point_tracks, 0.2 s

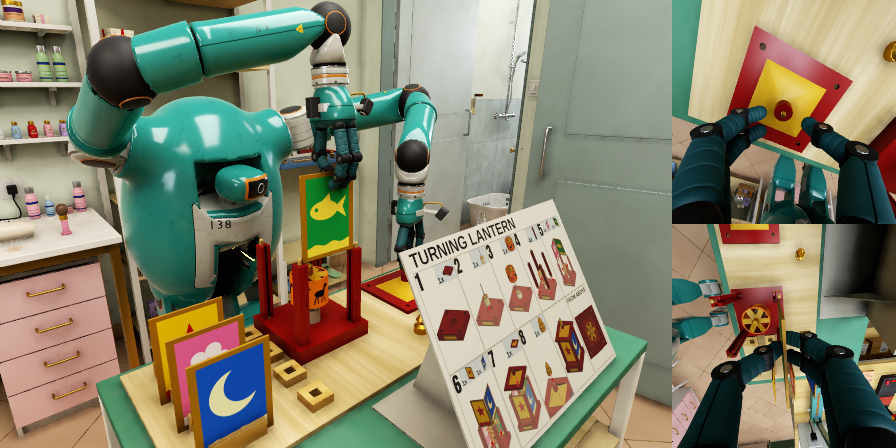R -1 -73 699, 5 97 24, 63 15 -76, 0, tips 0 -8 144, 12 7 146, -12 7 146. L 164 79 964, 1 95 30, -48 27 -83, 38, tips 0 28 145, 12 -27 147, -12 -27 146. Base. Camera 459, -1 -95 -30
0: (330.5, 104.2, 0.671)
1: (330.6, 178.5, 0.707)
2: (338.1, 179.4, 0.692)
3: (0.000, -0.008, 0.144)
4: (0.012, 0.007, 0.146)
5: (-0.012, 0.007, 0.146)
10: (409.0, 207.1, 0.928)
11: (402.2, 261.9, 0.940)
12: (410.7, 253.3, 0.989)
13: (0.000, 0.028, 0.145)
14: (0.012, -0.027, 0.147)
15: (-0.012, -0.027, 0.146)
base: (0.000, 0.000, 0.000)

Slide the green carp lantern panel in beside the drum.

0: (330.5, 107.5, 0.672)
1: (330.6, 181.4, 0.709)
2: (338.2, 182.4, 0.693)
3: (0.000, 0.011, 0.134)
4: (0.012, -0.007, 0.139)
5: (-0.012, -0.008, 0.139)
10: (409.0, 207.1, 0.928)
11: (402.2, 261.8, 0.940)
12: (410.7, 253.3, 0.989)
13: (0.000, 0.028, 0.146)
